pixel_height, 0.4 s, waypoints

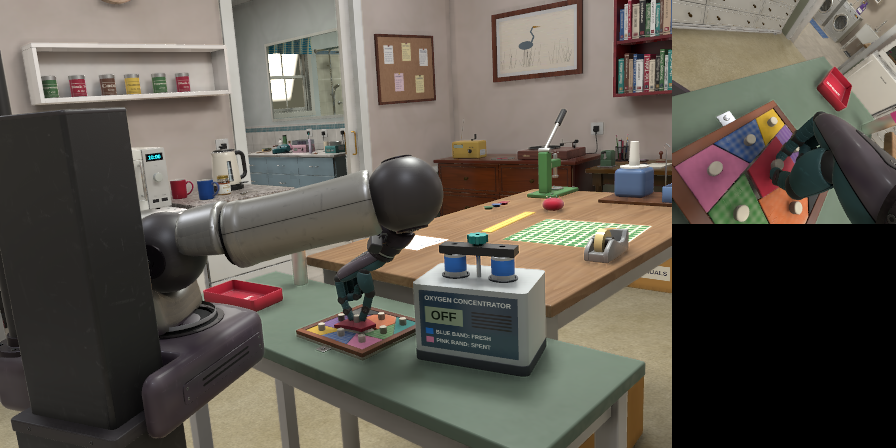R 8 410 1127, 0 100 0, -91 0 42, 3, tips 16 33 124, 16 57 126, 6 44 66, -10 42 59, -22 40 53. Camera 451, -2 19 98, 100 8 0

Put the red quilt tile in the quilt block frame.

R356318031500500500497t501506498i501494498m500500500r500499500l500500500
